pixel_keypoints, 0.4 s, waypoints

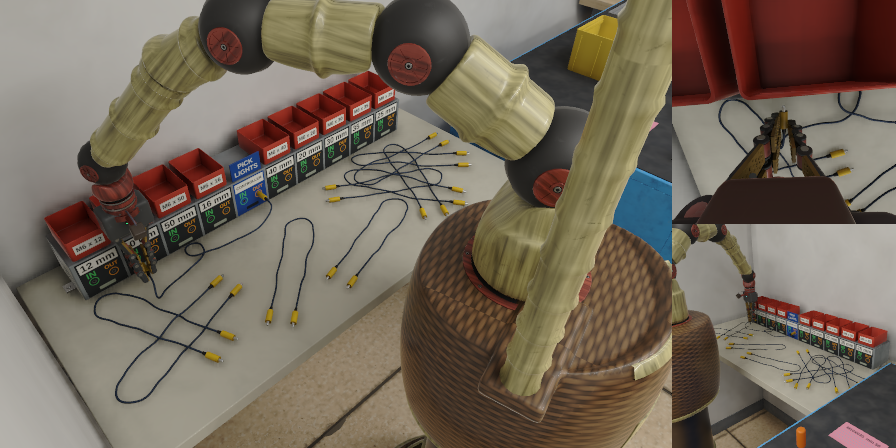R -403 93 1129, 3 73 68, 77 -45 46, 11. Base. Camera 883, -2 -74 -68

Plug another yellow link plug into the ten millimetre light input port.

R294501510304566511313559507 B500500501
